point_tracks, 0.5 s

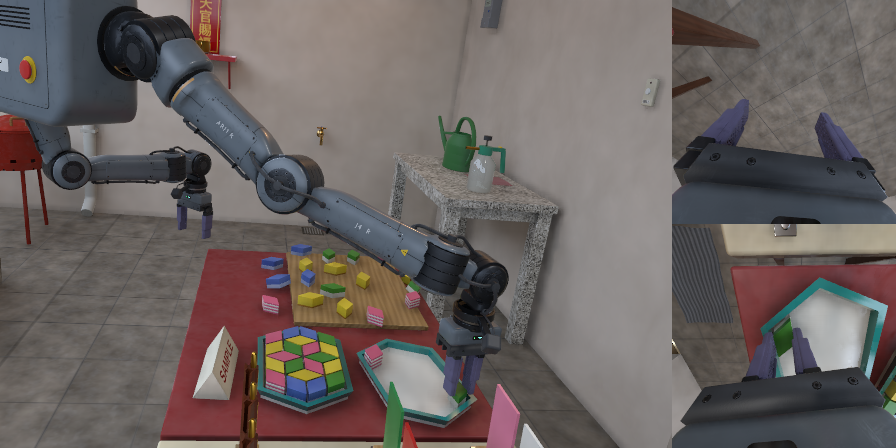R 216 283 994, -11 95 30, -95 -1 -31, 26. L -433 18 1729, -11 95 30, -82 -25 51, 94. Base. Camera 1340, 11 -95 -30
0: (470.3, 322.8, 0.958)
1: (469.7, 383.2, 1.001)
2: (446.6, 385.3, 0.986)
10: (194.3, 190.8, 1.693)
11: (180.2, 224.1, 1.758)
12: (206.3, 233.7, 1.700)
base: (0.000, 0.000, 0.000)

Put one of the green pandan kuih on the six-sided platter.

0: (470.4, 322.9, 0.958)
1: (473.5, 382.9, 1.003)
2: (443.0, 385.7, 0.984)
10: (194.3, 190.9, 1.693)
11: (180.2, 224.1, 1.757)
12: (206.3, 233.7, 1.700)
